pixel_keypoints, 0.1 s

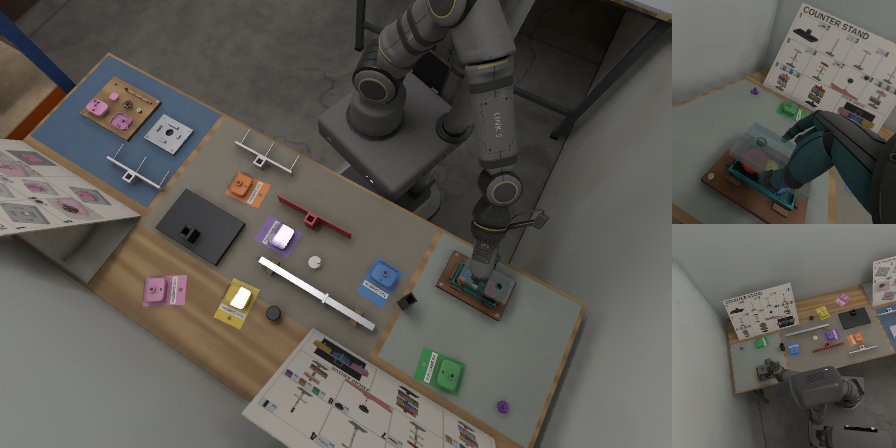R 310 115 762, 36 50 79, -52 81 -27, 32, tips 13 9 105, 13 70 105, 5 37 53. Base. Camera 1640, -2 -32 -95

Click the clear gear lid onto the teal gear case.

R642547527648572521641594526t501518498i501483498m500500500 B500500500
